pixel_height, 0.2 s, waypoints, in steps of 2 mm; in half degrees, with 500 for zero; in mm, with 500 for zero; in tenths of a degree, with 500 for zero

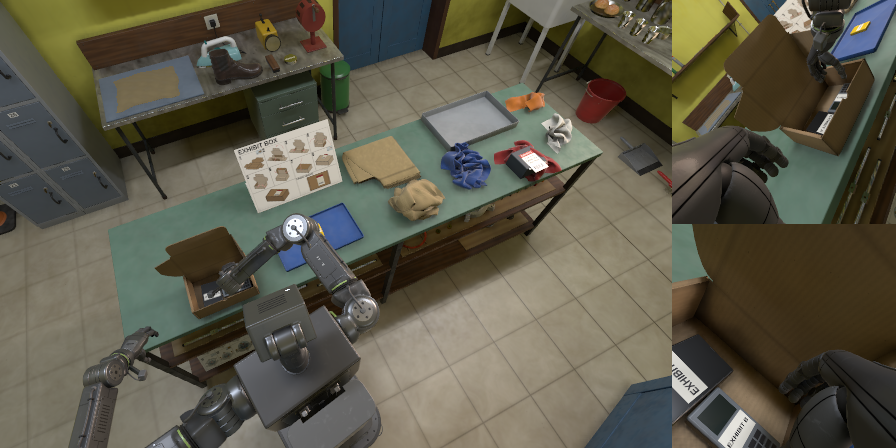R -407 1263 545, 0 100 0, -42 0 91, 57, tips 12 4 105, 18 74 106, 3 74 105, -11 74 102, -23 76 91. L -591 1154 273, 0 100 9, -4 9 -100, 61, tips 12 -3 104, 18 -77 105, 3 -76 105, -10 -77 102, -23 -79 90. Base. Camera 2177, -1 85 53, 100 1 0

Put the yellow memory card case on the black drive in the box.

R236278469500500499499t500500500i500500500m500500500r500501500l500500500 L150346512500500500501t500500500i500500500m500500500r500500500l500500500 B500500500
